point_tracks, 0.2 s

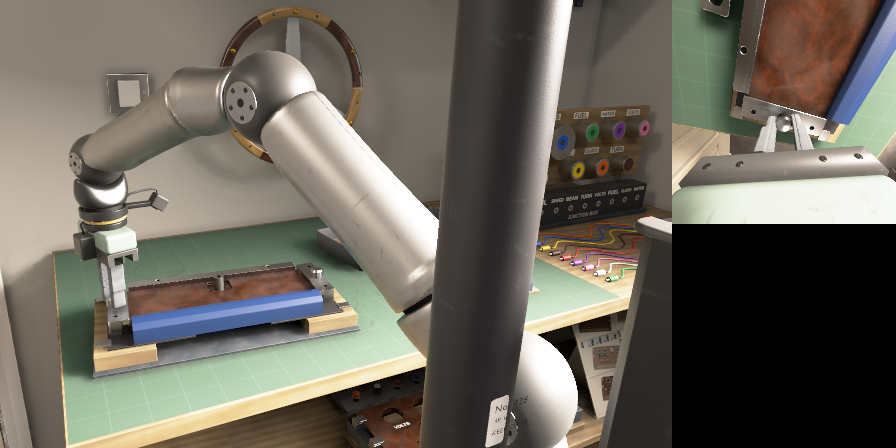R -357 116 903, -2 95 33, 69 25 -68, 22. Base. Camera 1333, 2 -95 -32
0: (104.4, 224.5, 0.864)
1: (107.2, 290.6, 0.918)
2: (118.3, 299.5, 0.889)
base: (0.000, 0.000, 0.000)

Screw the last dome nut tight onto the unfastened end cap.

0: (104.6, 225.0, 0.865)
1: (112.6, 292.9, 0.912)
2: (113.0, 298.2, 0.895)
